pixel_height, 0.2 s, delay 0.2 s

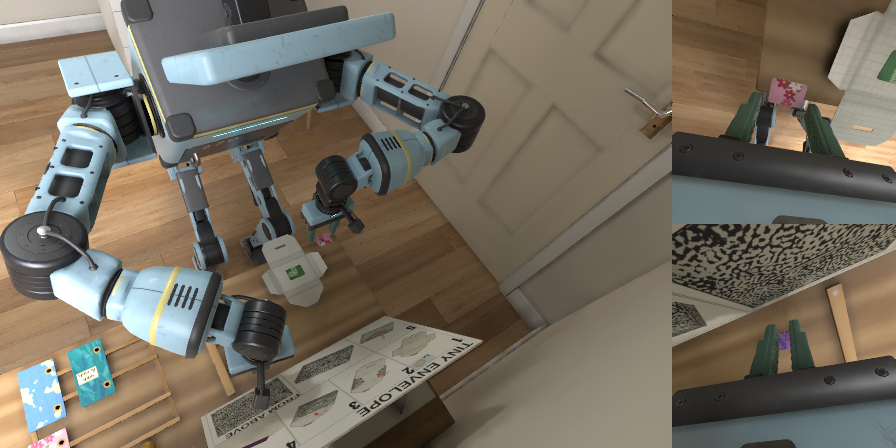R -11 803 193, 1 100 0, -94 0 -34, 14. L 105 825 518, -1 100 0, -87 -1 -50, 51. Base. Camera 839, 14 83 55, 99 -17 0

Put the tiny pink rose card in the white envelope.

R259364034 L320232009500500500500 B500500500
